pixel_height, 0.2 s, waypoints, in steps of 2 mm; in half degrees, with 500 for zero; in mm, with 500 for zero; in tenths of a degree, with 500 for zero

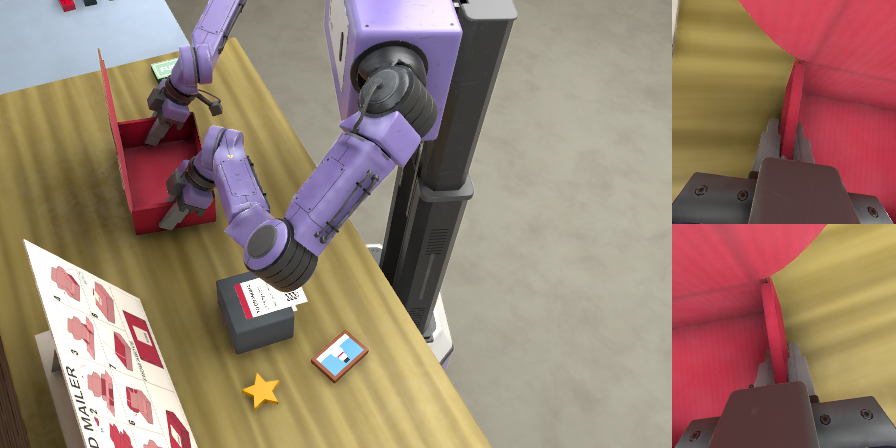R -313 1238 1212, -50 86 -14, -28 0 96, 13. L -249 1233 981, -55 82 -16, -28 0 96, 14. Base. Camera 2044, 5 78 62, 100 -7 0

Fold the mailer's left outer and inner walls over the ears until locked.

R151136401500500501491 L167224396500500500496 B500500500
